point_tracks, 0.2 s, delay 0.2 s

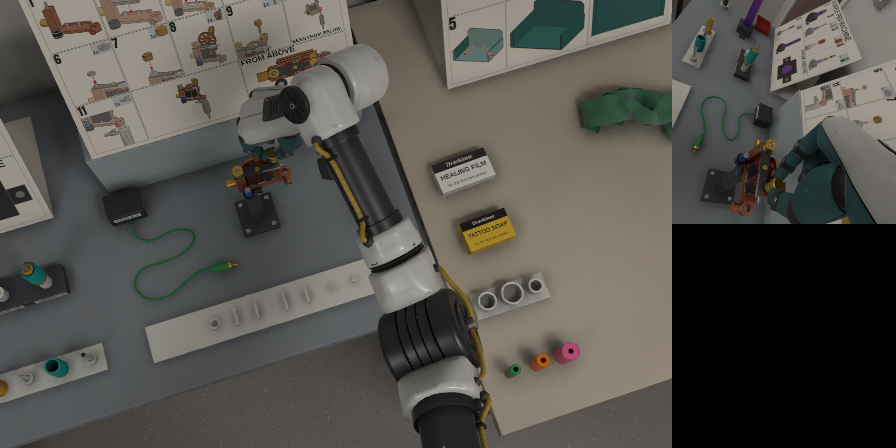R -90 -98 1167, -1 31 95, -100 -3 0, 2, tips 14 34 124, 17 57 125, 7 44 69, -10 41 62, -22 41 56. Base. Camera 1327, 0 -29 -96
0: (264.1, 114.9, 1.053)
1: (278.0, 152.4, 1.167)
2: (262.5, 151.8, 1.167)
3: (0.014, 0.034, 0.124)
4: (0.017, 0.057, 0.125)
5: (0.007, 0.044, 0.069)
6: (-0.010, 0.041, 0.062)
7: (-0.022, 0.041, 0.056)
base: (0.000, 0.000, 0.000)

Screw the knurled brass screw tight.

0: (264.0, 115.3, 1.052)
1: (280.6, 152.8, 1.166)
2: (259.9, 152.1, 1.167)
3: (0.012, 0.029, 0.124)
4: (0.018, 0.061, 0.125)
5: (0.007, 0.044, 0.068)
